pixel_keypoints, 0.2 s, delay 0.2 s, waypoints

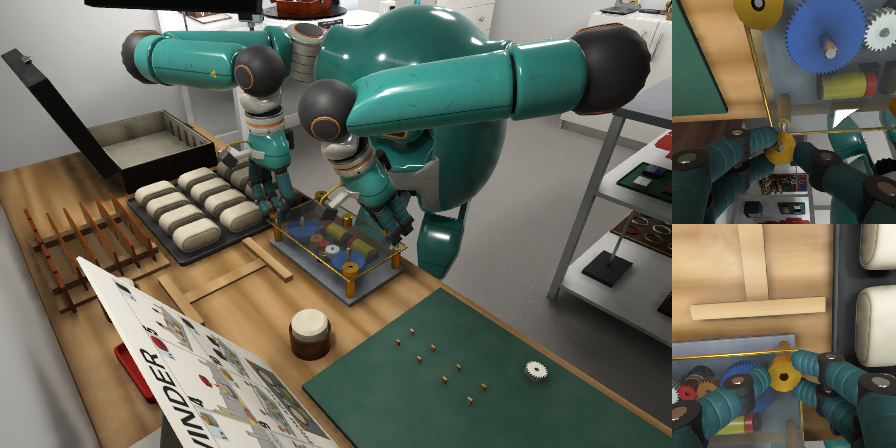R -107 -28 761, 1 82 57, -64 -43 64, 13, tips 0 -18 145, 12 13 146, -12 12 146. L 84 5 678, 40 59 70, -53 -48 70, 11, tips 0 15 144, 12 -13 146, -12 -14 147. Base. Camera 1291, -1 -82 -57

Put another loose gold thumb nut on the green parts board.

R431379499442478505435470494t500519492i500482492m500485493 L524418490547492486555502497t500493498i500507497m500511496 B499500500
